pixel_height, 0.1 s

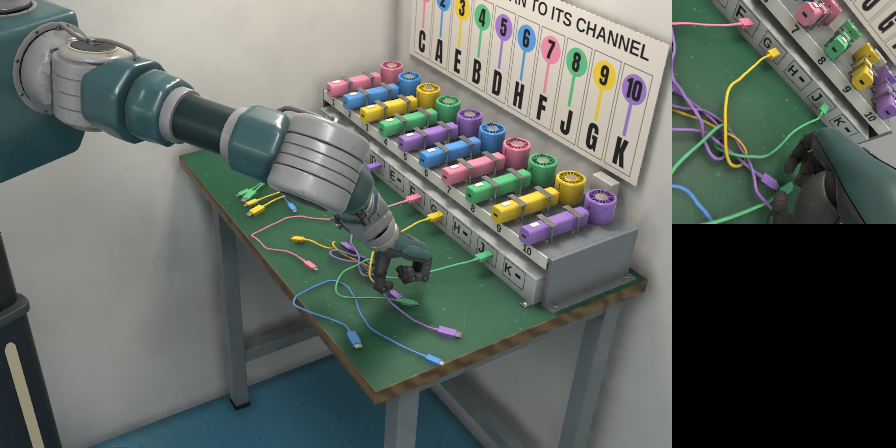R 108 865 1110, -1 100 -9, 80 6 60, 11, tips 17 29 106, 18 65 108, 7 43 74, -10 40 66, -21 39 60. Base. Camera 892, 0 55 83, 100 0 0

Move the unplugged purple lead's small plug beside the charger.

R396287028500500500500t500500500i500500500m500500499r500500500l500500500 B500500500
